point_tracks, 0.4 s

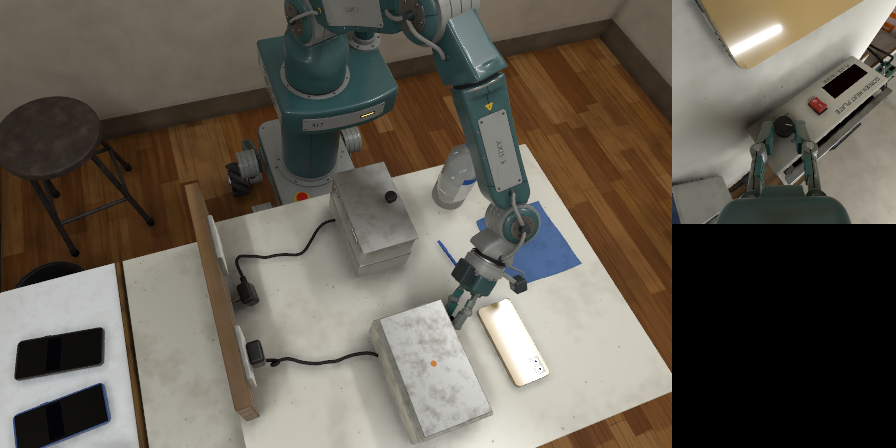R 208 166 831, -43 86 26, 30 41 -86, 21. Base. Camera 838, 7 -47 -88
0: (486.2, 259.6, 0.800)
1: (445.7, 309.9, 0.849)
2: (457.6, 323.4, 0.813)
base: (0.000, 0.000, 0.000)

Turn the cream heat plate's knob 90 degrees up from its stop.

0: (486.1, 259.5, 0.800)
1: (442.9, 306.7, 0.858)
2: (461.0, 327.0, 0.804)
